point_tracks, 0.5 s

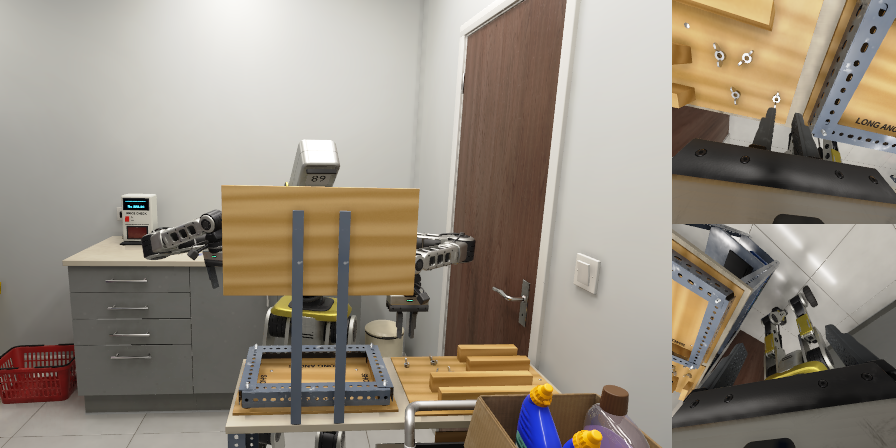R -334 192 1376, 16 96 24, -82 -1 58, 110. L 198 312 1269, -4 99 16, -99 -2 -11, 24. Base. Camera 631, 3 -98 -17
0: (218.5, 248.3, 1.347)
1: (241.7, 286.9, 1.338)
2: (213.3, 283.0, 1.413)
10: (406.9, 292.0, 1.250)
11: (396.7, 332.4, 1.267)
12: (411.7, 332.3, 1.272)
base: (0.000, 0.000, 0.000)

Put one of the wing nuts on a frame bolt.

0: (218.6, 248.4, 1.346)
1: (241.7, 287.0, 1.337)
2: (213.3, 283.1, 1.412)
10: (409.6, 304.7, 1.266)
11: (399.7, 344.3, 1.284)
12: (414.5, 344.0, 1.289)
